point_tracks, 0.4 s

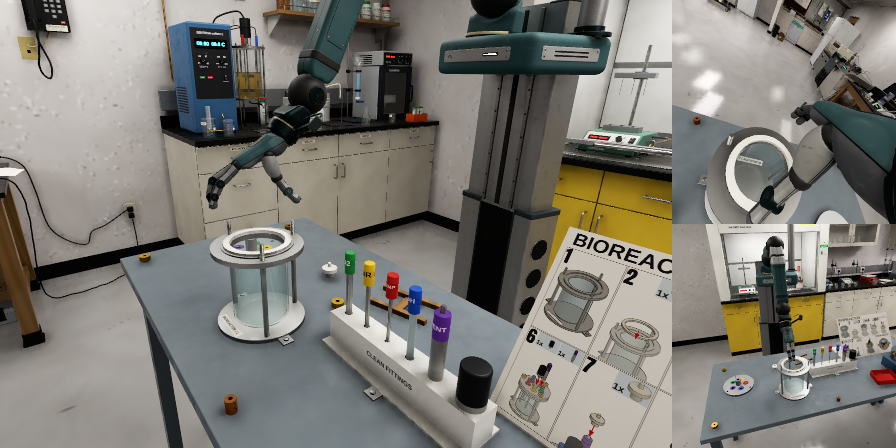R -151 -34 750, 3 99 16, -95 8 -30, 96, tips 15 -31 111, 21 124 112, 4 122 114. Base. Camera 478, 1 -94 -35
0: (250.5, 140.1, 0.732)
1: (285.1, 203.1, 0.768)
2: (222.8, 207.1, 0.733)
3: (0.015, -0.031, 0.111)
4: (0.021, 0.124, 0.112)
5: (0.004, 0.122, 0.114)
base: (0.000, 0.000, 0.000)

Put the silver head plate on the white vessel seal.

0: (250.5, 140.1, 0.732)
1: (278.9, 203.5, 0.764)
2: (229.6, 206.7, 0.737)
3: (0.017, -0.012, 0.123)
4: (0.015, 0.105, 0.124)
5: (0.006, 0.044, 0.076)
